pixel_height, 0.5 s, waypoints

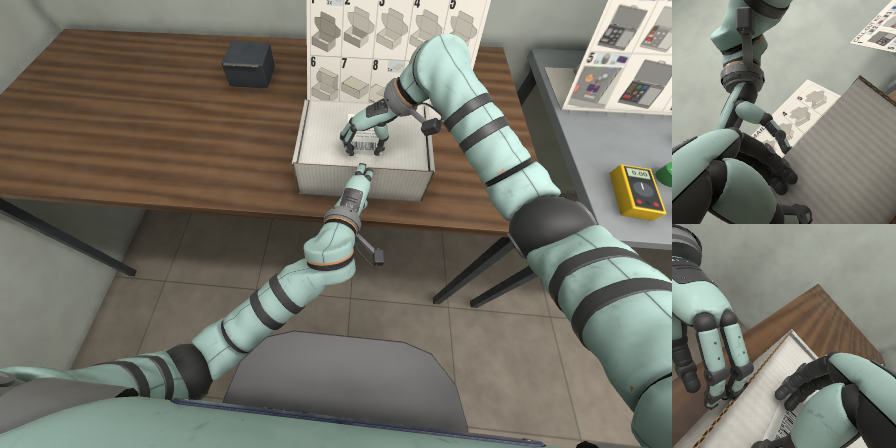R 53 448 414, -1 100 -2, -100 -1 8, 40, tips 12 13 105, 18 66 105, 3 65 105. L 52 486 352, 20 71 68, -20 71 -68, 20, tips 12 -23 105, 18 -56 105, 4 -56 105. Base. Head 6 54. Camera 568, -1 88 47, 100 1 0

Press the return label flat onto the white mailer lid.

R366146130499500500502t501499499i500500500m500501501 L360188084500500500501t501500500i500500500m499499501 B500500500
